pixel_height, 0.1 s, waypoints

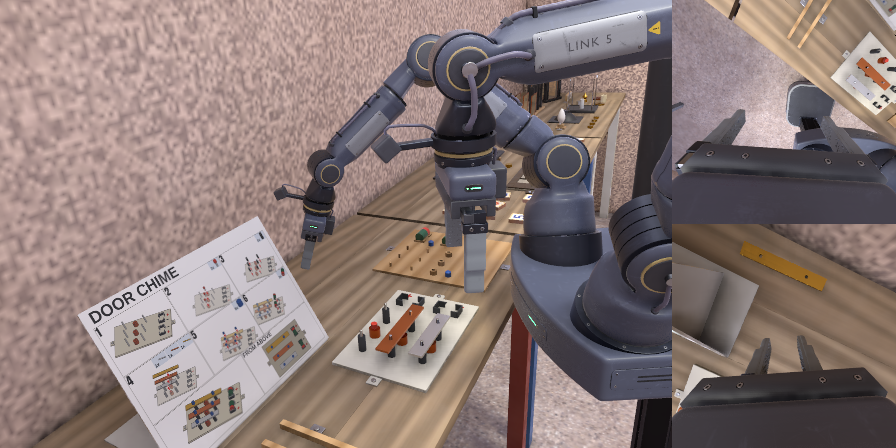R -117 537 1116, -29 96 0, 2 0 100, 37. L 127 292 577, 0 100 0, 2 0 100, 110. Base. Camera 651, -3 38 93, 100 9 0

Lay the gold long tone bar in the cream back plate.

R272256108502534510500 L462257359 B500500501
